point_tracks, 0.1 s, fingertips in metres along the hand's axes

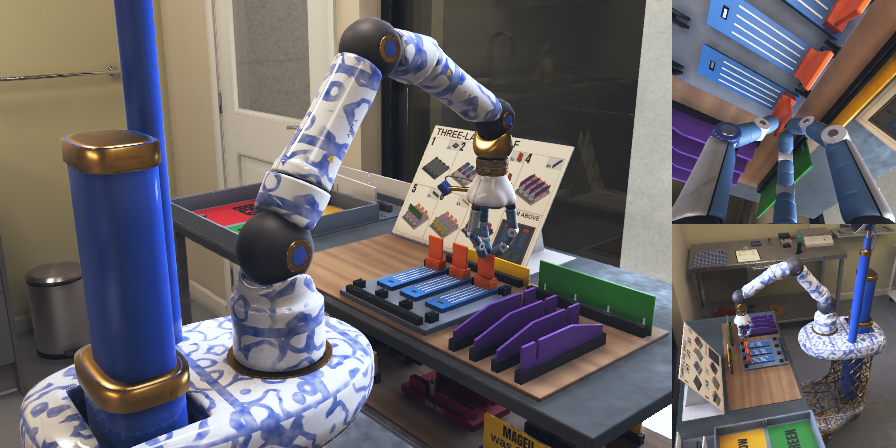R 294 49 1362, 2 96 27, 81 -17 56, 11, tips 0 -16 146, 10 8 146, -9 8 145. Base. Camera 553, -2 -96 -29
0: (490.1, 187.4, 1.329)
1: (482.2, 249.8, 1.353)
2: (493.2, 246.7, 1.370)
3 thumb: (0.000, -0.016, 0.146)
4 index: (0.010, 0.008, 0.146)
5 middle: (-0.009, 0.008, 0.145)
base: (0.000, 0.000, 0.000)

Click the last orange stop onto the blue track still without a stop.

0: (491.1, 179.4, 1.311)
1: (482.8, 243.5, 1.332)
2: (497.6, 238.0, 1.359)
3 thumb: (0.000, -0.020, 0.146)
4 index: (0.017, 0.010, 0.146)
5 middle: (-0.017, 0.010, 0.146)
